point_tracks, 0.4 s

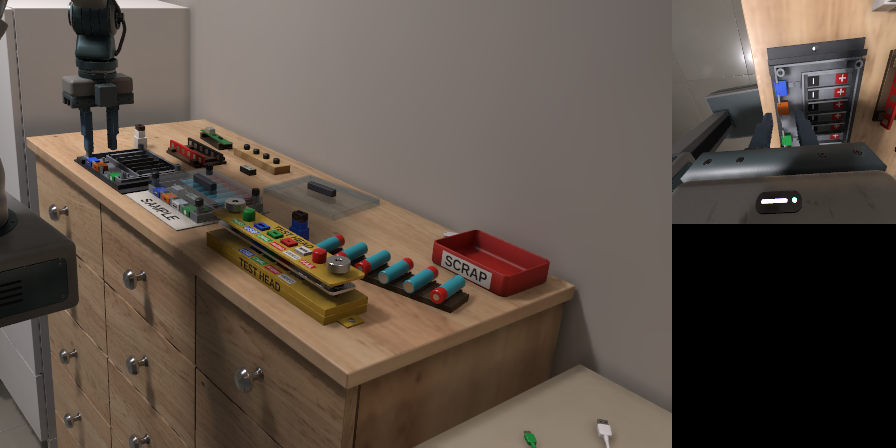R -423 -144 1336, -7 93 36, 78 -17 60, 32. Base. Camera 1336, 7 -93 -36
0: (96.7, 75.9, 1.293)
1: (85.4, 144.3, 1.321)
2: (113.5, 141.2, 1.352)
base: (0.000, 0.000, 0.000)

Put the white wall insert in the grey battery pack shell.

0: (128.9, 72.6, 1.268)
1: (120.2, 142.5, 1.301)
2: (150.3, 139.9, 1.319)
